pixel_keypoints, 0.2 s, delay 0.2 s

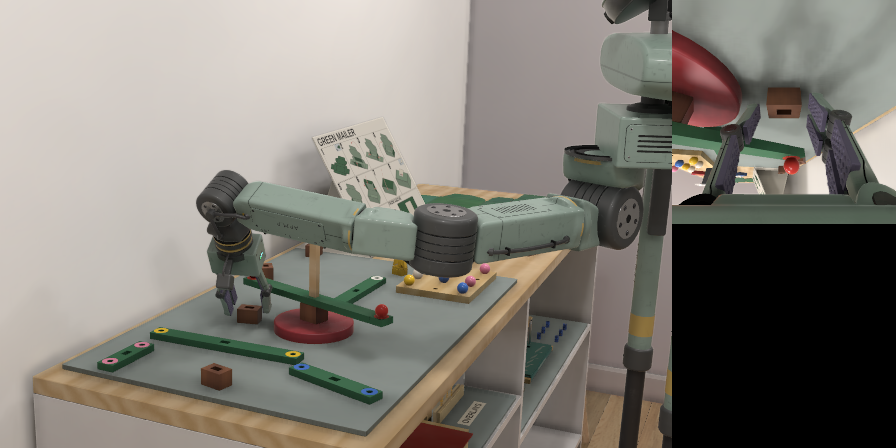R -156 137 1697, 9 73 68, -98 -7 20, 54. Base. Camera 585, 2 -97 -24

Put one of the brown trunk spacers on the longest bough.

R401552502425625503399620500 B500500500
